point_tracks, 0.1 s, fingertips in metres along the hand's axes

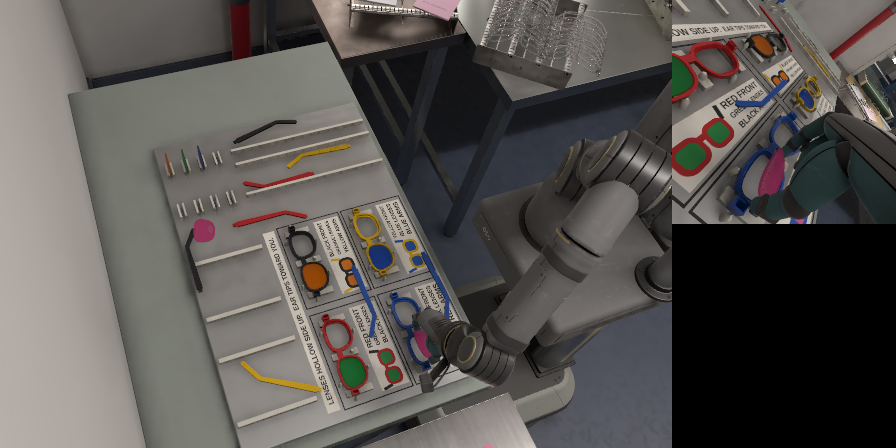R 151 202 1120, -5 52 86, -35 -81 47, 33, tips 13 7 105, 13 68 105, 5 37 61. Base. Camera 1088, 9 -52 -85
0: (435.9, 312.9, 1.017)
1: (429.6, 354.7, 1.108)
2: (416.9, 327.2, 1.132)
3 thumb: (0.013, 0.007, 0.105)
4 index: (0.013, 0.068, 0.105)
5 middle: (0.005, 0.037, 0.061)
base: (0.000, 0.000, 0.000)

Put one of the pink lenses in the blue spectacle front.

0: (436.7, 313.5, 1.020)
1: (430.1, 354.8, 1.110)
2: (417.8, 328.0, 1.134)
3 thumb: (0.013, 0.008, 0.105)
4 index: (0.013, 0.066, 0.105)
5 middle: (0.005, 0.036, 0.061)
